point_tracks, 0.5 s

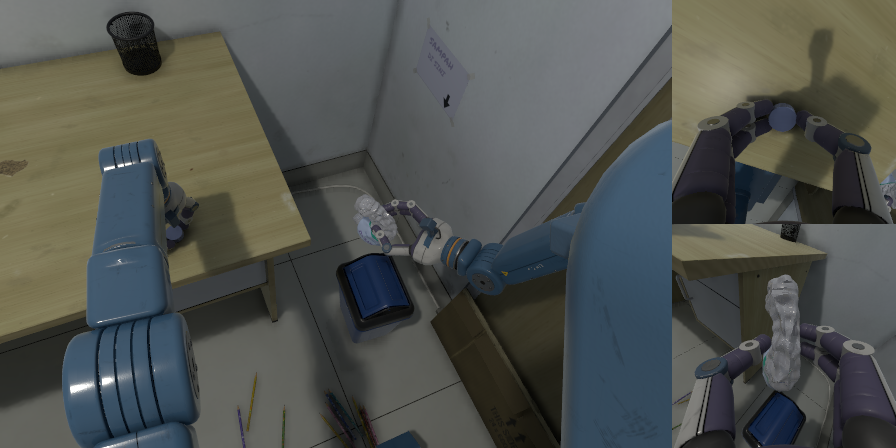R 98 -6 932, -77 -36 53, 54 -81 23, 28, tips 0 -23 145, 12 23 146, -12 23 146. L -294 14 827, -10 38 92, 66 -67 34, 24, tips 0 21 145, 12 -20 146, -12 -20 145. Camera 1500, 9 -53 -85
0: (434.6, 242.9, 0.869)
1: (376.8, 229.8, 0.927)
2: (389.1, 210.7, 0.938)
3: (0.000, -0.023, 0.145)
4: (0.012, 0.023, 0.146)
5: (-0.012, 0.023, 0.146)
10: (155.9, 203.1, 0.717)
11: (182.6, 222.5, 0.835)
12: (163.6, 238.7, 0.820)
13: (0.000, 0.021, 0.145)
14: (0.012, -0.020, 0.146)
15: (-0.012, -0.020, 0.145)

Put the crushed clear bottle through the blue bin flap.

0: (441.3, 246.9, 0.951)
1: (395.3, 233.0, 1.033)
2: (405.4, 224.7, 1.045)
3: (0.000, -0.014, 0.142)
4: (0.012, 0.015, 0.143)
5: (-0.012, 0.015, 0.144)
10: (151.2, 193.9, 0.694)
11: (185.5, 210.0, 0.817)
12: (153.5, 237.2, 0.792)
13: (0.000, 0.034, 0.146)
14: (0.012, -0.034, 0.146)
15: (-0.012, -0.035, 0.146)
